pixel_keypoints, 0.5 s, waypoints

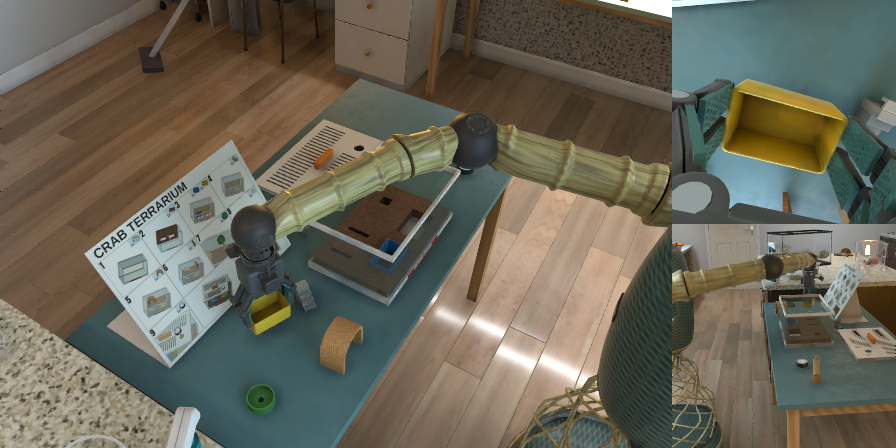R -149 171 1273, 0 70 71, 81 -41 41, 89. Base. Camera 1102, 0 -71 -71

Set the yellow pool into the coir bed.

R474440466456524467494488470
